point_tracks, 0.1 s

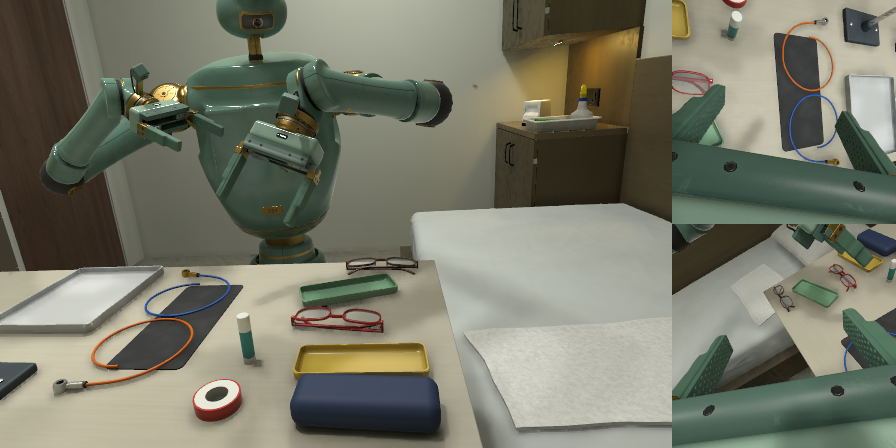R -270 -170 824, 86 44 -25, -43 39 -81, 110. L -120 -30 636, -41 89 -19, -89 -34 29, 110. Camera 318, -8 -95 -29
0: (150.2, 112.7, 0.854)
1: (218.6, 128.6, 0.877)
2: (172.0, 143.8, 0.771)
10: (289.7, 135.2, 0.659)
11: (220.5, 189.3, 0.655)
12: (292.8, 217.8, 0.617)

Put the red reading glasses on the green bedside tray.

0: (150.3, 112.6, 0.854)
1: (218.7, 128.6, 0.877)
2: (172.1, 143.7, 0.771)
10: (291.1, 137.6, 0.650)
11: (228.2, 200.9, 0.643)
12: (305.6, 219.1, 0.603)
